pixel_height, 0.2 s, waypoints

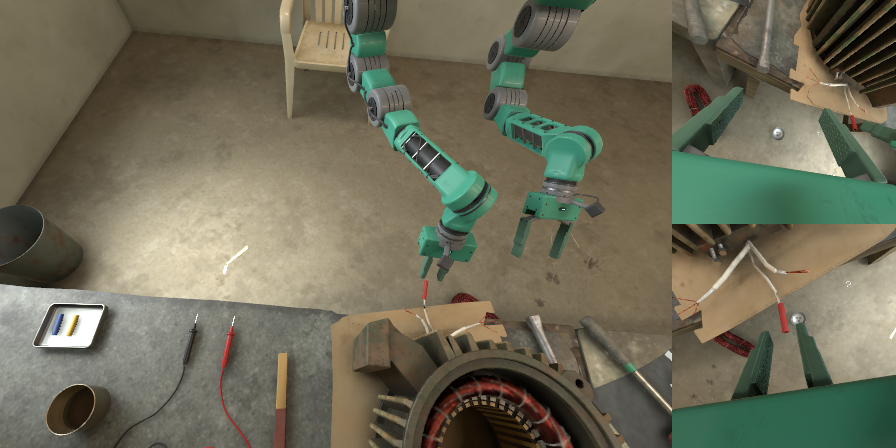R 273 699 235, -5 93 -37, -99 0 14, 31. L 518 637 281, -9 70 -71, -98 -19 -6, 104. Base. Camera 788, 5 88 47, 100 -6 0

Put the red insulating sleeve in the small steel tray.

R426283065500500500500 L536251152 B500500500
